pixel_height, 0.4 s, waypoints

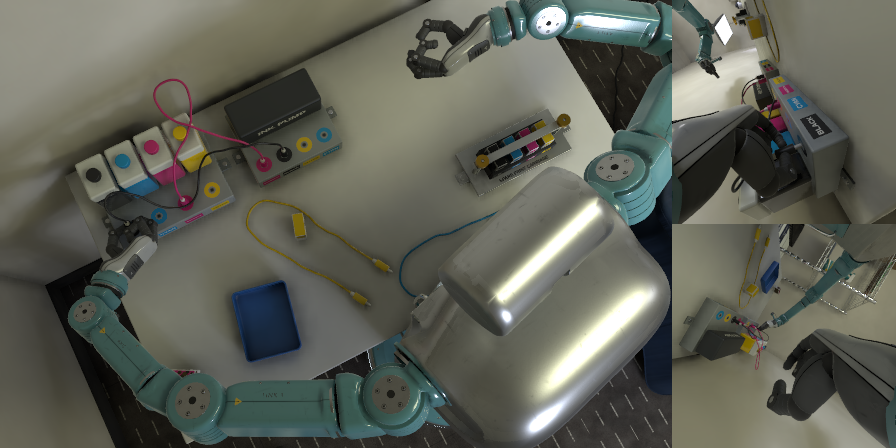R 124 1129 529, -87 28 40, -41 0 -91, 10, tips 17 29 106, 17 65 108, 6 44 74. L -409 1339 258, -39 46 79, -89 3 -46, 2, tips 16 -35 106, 18 -57 108, 6 -45 63. Base. Camera 1407, 0 98 18, 100 0 0

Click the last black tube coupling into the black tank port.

R409042277500500500501t500500500i500500500m500500500 L126219073500500500499t504482490i504518488m500500500
